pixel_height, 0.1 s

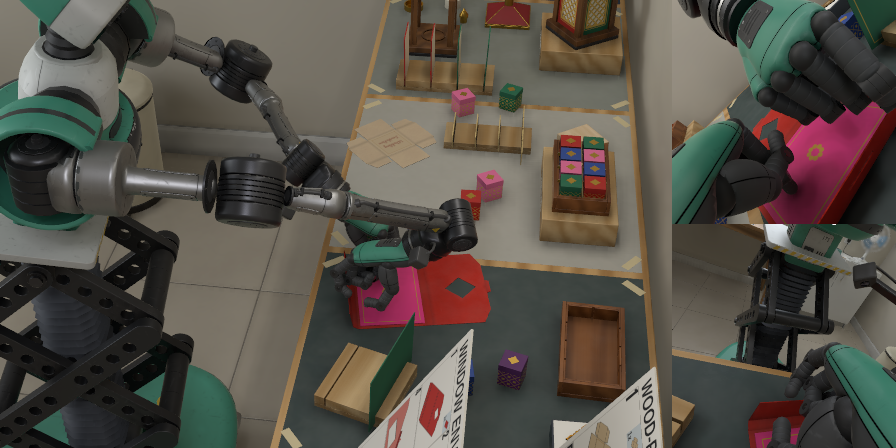R 10 1228 1318, -29 94 -17, -87 -18 46, 10, tips 17 31 106, 17 67 108, 6 44 68, -10 42 58, -21 39 54. L 50 1248 1429, 23 97 -12, -87 26 42, 0, tips 36 -82 88, 17 -50 125, 6 -44 74, -10 -40 66, -22 -38 60. Base. Camera 1262, -1 63 78, 100 2 0

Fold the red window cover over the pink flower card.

R361297053499507499502t500497500i500498500m500500506r500499507l500500502 L378271001502500502500t499499499i501504499m500500500r500500500l500500500 B500500500
